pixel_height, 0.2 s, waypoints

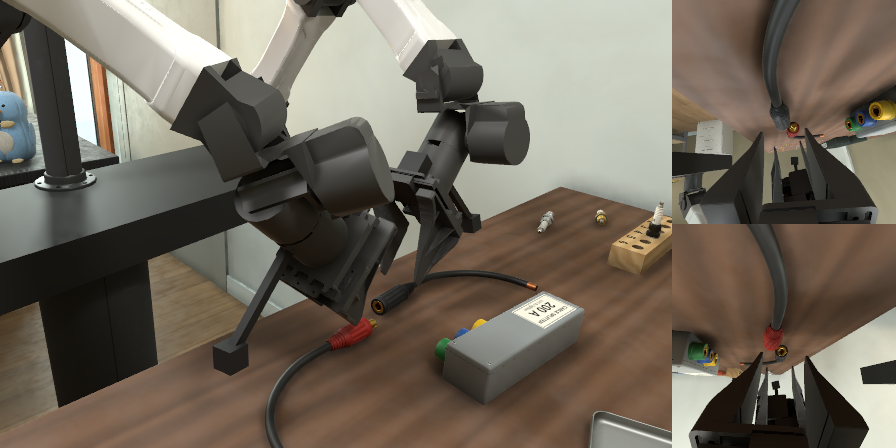R 14 316 519, 45 68 58, -75 -7 65, 46. L 95 317 614, -45 67 -59, 75 -7 -65, 46. Camera 360, 2 39 92, 100 -4 0

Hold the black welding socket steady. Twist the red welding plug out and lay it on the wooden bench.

R329280082500500500500 L411237081500500500499
